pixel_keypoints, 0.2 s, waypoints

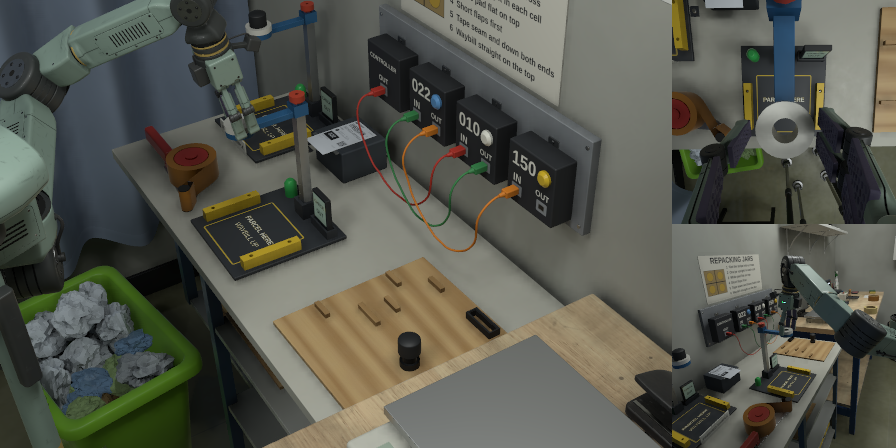R -179 -191 1777, 22 73 65, 48 50 -72, 66. Camera 1165, -6 -80 -60

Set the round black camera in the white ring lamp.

R380254497390322498409352497
